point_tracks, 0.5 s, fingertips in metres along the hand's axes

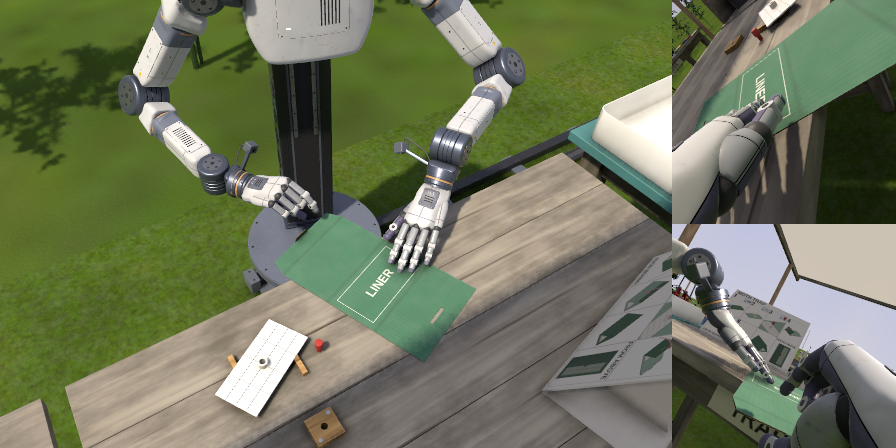R -63 -27 1240, 75 60 29, 50 -22 -83, 25, tips 15 19 125, 15 75 125, 6 43 74, -10 40 66, -21 39 60. L 167 41 1243, -5 75 66, 46 -57 68, 31, tips 55 -104 74, 27 -145 95, 3 -153 102, -17 -145 98, -39 -121 88. Base. Camera 923, -1 -67 -74
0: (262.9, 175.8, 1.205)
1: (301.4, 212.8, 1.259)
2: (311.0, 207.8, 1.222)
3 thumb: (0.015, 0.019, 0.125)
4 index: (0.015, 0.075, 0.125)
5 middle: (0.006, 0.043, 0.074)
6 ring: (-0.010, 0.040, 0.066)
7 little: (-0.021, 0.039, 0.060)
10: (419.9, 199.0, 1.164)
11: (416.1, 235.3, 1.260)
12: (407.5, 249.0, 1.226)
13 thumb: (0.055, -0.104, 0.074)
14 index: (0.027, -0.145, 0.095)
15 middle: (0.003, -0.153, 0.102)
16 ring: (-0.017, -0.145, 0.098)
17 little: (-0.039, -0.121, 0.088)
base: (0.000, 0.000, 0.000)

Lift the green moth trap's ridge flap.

0: (261.3, 181.9, 1.224)
1: (301.9, 217.6, 1.268)
2: (310.2, 211.2, 1.231)
3 thumb: (0.015, 0.020, 0.124)
10: (418.7, 201.3, 1.167)
11: (414.5, 237.8, 1.261)
12: (408.2, 247.9, 1.238)
14 index: (0.027, -0.145, 0.096)
15 middle: (0.009, -0.143, 0.112)
17 little: (-0.040, -0.123, 0.085)
